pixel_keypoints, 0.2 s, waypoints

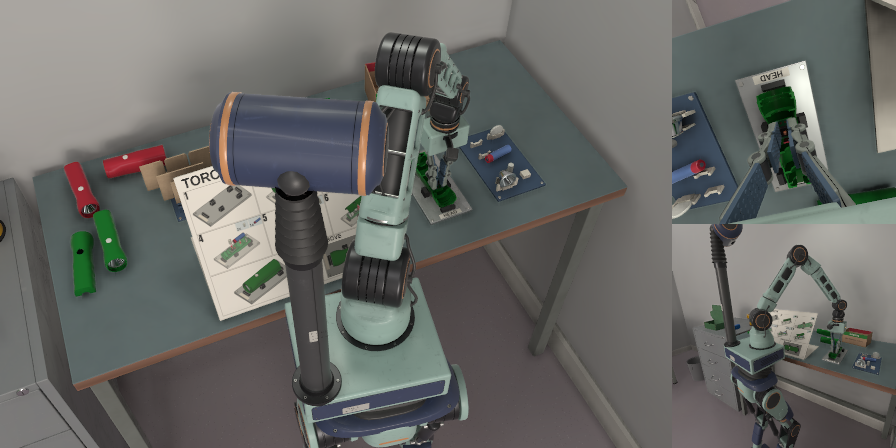R 239 -107 1726, 3 62 79, -93 31 -21, 12. Base. Camera 1355, -3 -62 -79

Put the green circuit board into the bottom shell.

R604378500609427501591435499
